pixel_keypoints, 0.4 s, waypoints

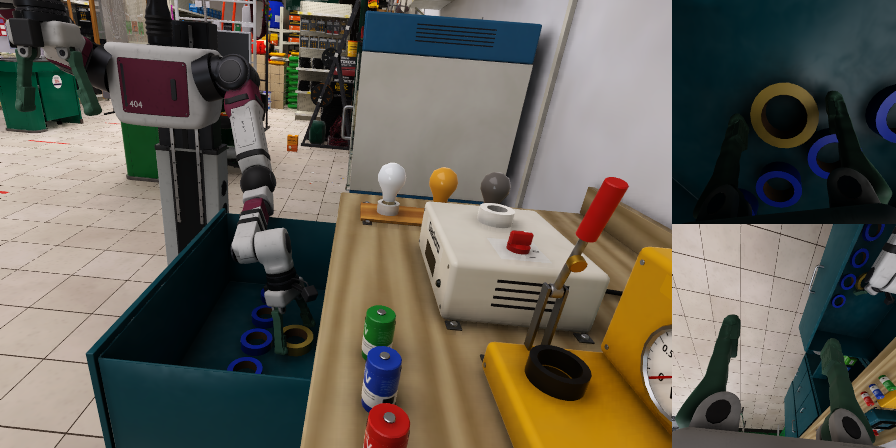R -447 -191 640, -5 94 34, 99 8 -8, 100. L -89 243 873, 18 95 25, -47 31 -83, 96. Camera 594, 7 -92 -39

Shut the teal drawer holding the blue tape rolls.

R204191493184312493254318491 L441567460434668457466625470
